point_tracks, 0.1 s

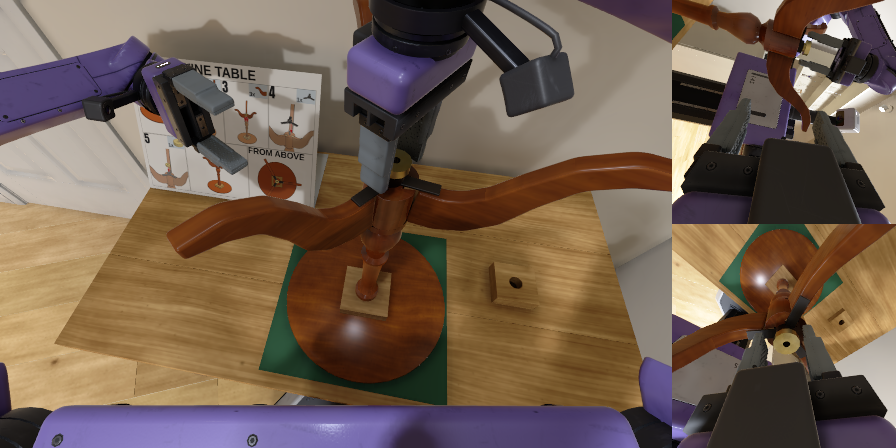R 57 -63 318, 1 53 85, 69 -62 37, 47. L -135 -108 395, 75 55 -36, 5 -60 -80, 80. Base. Head 0 58. Camera 639, 0 -53 -85
0: (417.6, 35.2, 0.216)
1: (370.6, 178.5, 0.305)
2: (412.7, 141.7, 0.330)
10: (170.4, 95.7, 0.439)
11: (215.6, 98.1, 0.355)
12: (233.9, 165.1, 0.435)
base: (0.000, 0.000, 0.000)
head: (0.001, 1.011)

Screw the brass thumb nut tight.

0: (418.2, 34.7, 0.214)
1: (376.8, 182.1, 0.302)
2: (407.1, 138.7, 0.331)
10: (170.6, 95.6, 0.439)
11: (215.8, 98.0, 0.355)
12: (234.1, 165.1, 0.435)
base: (0.000, 0.000, -0.001)
